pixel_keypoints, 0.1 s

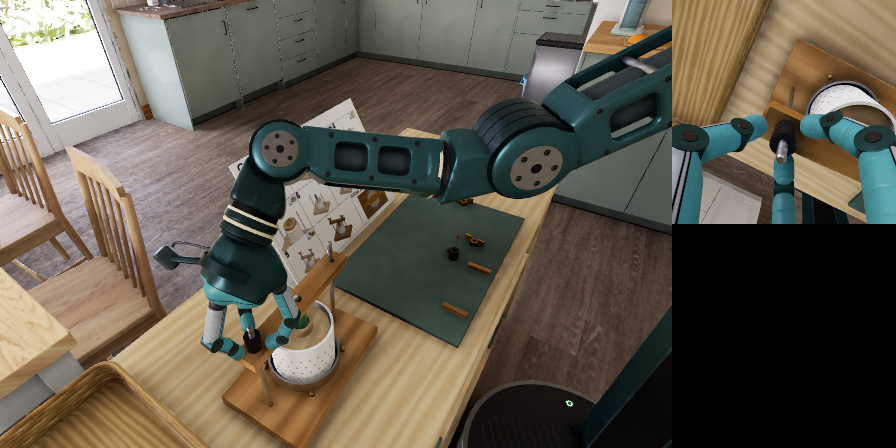R -109 147 503, -3 84 54, 59 -42 68, 33, tips 0 -25 152, 21 12 152, -21 12 152. Base. Camera 626, -3 -79 -61

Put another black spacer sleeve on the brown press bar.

R405547482397679480431637488t500500500i501501500m499501500 B500500500
